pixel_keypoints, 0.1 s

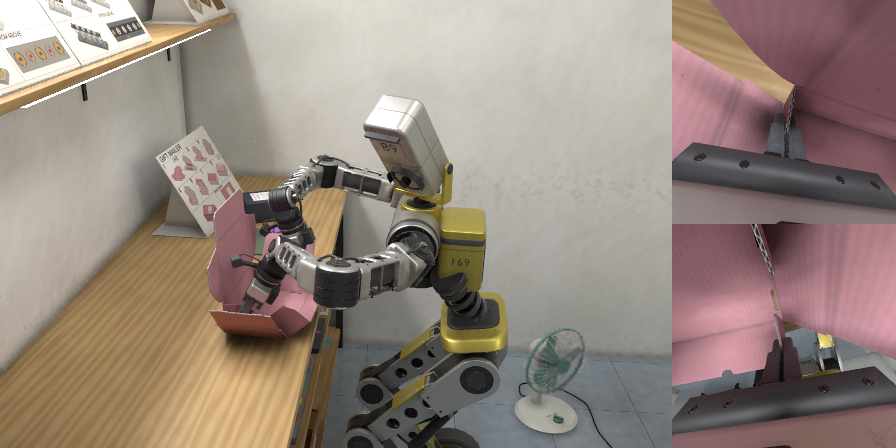R -74 124 1809, 30 90 32, 17 -38 91, 2. L -230 222 1634, -54 77 35, 9 -36 93, 2. Base. Camera 863, 0 -93 -37

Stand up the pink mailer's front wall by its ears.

R448513505465573504467569500 L429582500405636498403639502 B500500500
